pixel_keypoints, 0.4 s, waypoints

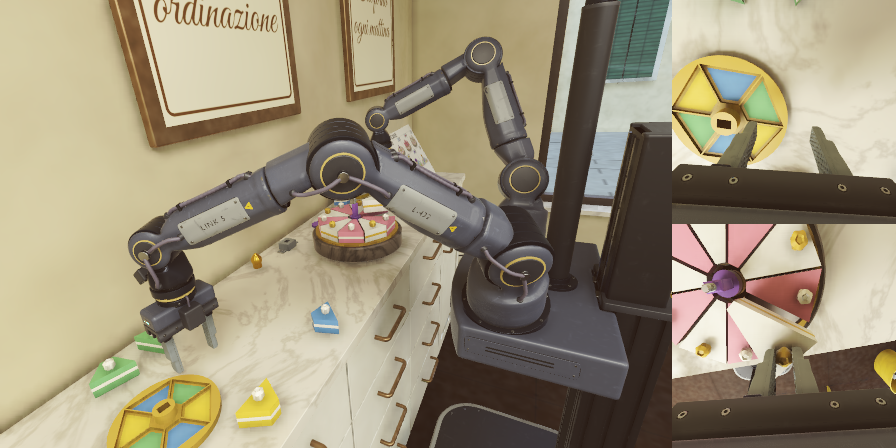R 157 -105 1132, 17 90 39, 52 -42 74, 18. L -255 232 647, 10 92 39, 60 -37 71, 60. Base. Camera 516, -8 -92 -38

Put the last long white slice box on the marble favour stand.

R544394500547451503550447497 L299661387345726396296774393 B500500500
